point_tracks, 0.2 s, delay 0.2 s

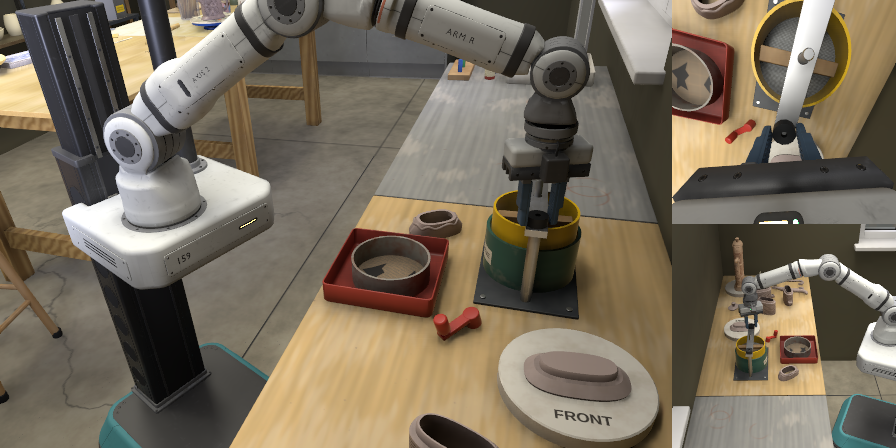R 307 -12 822, 6 86 51, 100 -5 -3, 34. Base. Camera 594, -6 -86 -51
0: (547.5, 141.0, 0.761)
1: (518.8, 215.8, 0.823)
2: (554.5, 213.8, 0.821)
base: (0.000, 0.000, 0.000)

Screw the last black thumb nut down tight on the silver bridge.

0: (547.2, 140.5, 0.761)
1: (523.4, 215.0, 0.823)
2: (549.7, 213.6, 0.822)
